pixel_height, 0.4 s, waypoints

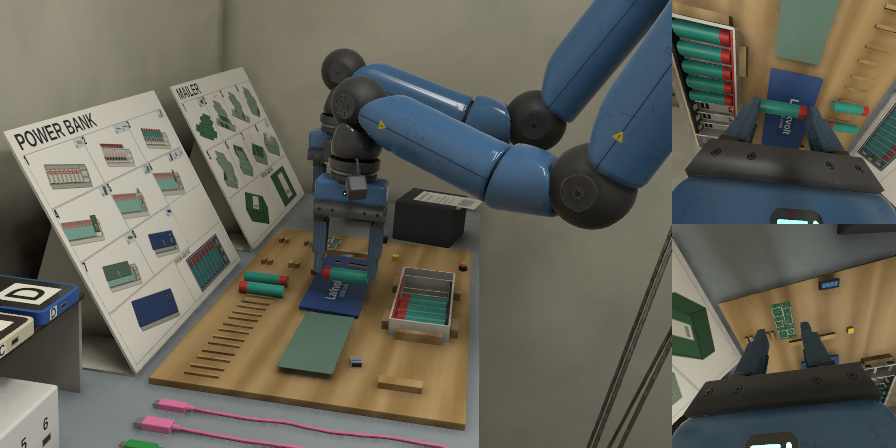R 22 352 1364, 0 100 0, 97 0 -23, 46. L 40 366 1072, -1 100 0, -99 -1 17, 64. Base. Camera 435, 2 28 96, 100 -7 0

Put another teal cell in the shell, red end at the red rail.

L408265068500500499496 B500500500
